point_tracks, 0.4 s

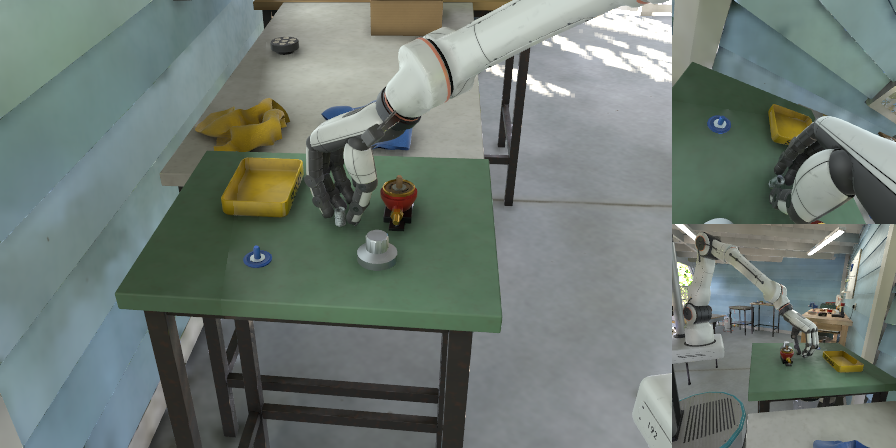R 9 -24 1094, 0 82 57, -78 -35 51, 18, tips 20 45 177, 30 87 178, 6 81 178, -18 79 172, -39 82 155. Camera 1458, -4 -84 -54
0: (341.0, 138.9, 1.026)
1: (350.2, 211.9, 1.084)
2: (331.2, 203.6, 1.104)
3: (0.020, 0.045, 0.177)
4: (0.030, 0.087, 0.178)
5: (0.006, 0.081, 0.178)
6: (-0.018, 0.079, 0.172)
7: (-0.039, 0.082, 0.155)

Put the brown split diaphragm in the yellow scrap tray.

0: (340.8, 136.1, 1.023)
1: (351.6, 210.1, 1.080)
2: (329.5, 200.5, 1.103)
3: (0.021, 0.043, 0.177)
4: (0.030, 0.090, 0.178)
5: (0.006, 0.091, 0.178)
6: (-0.018, 0.091, 0.172)
7: (-0.039, 0.094, 0.155)
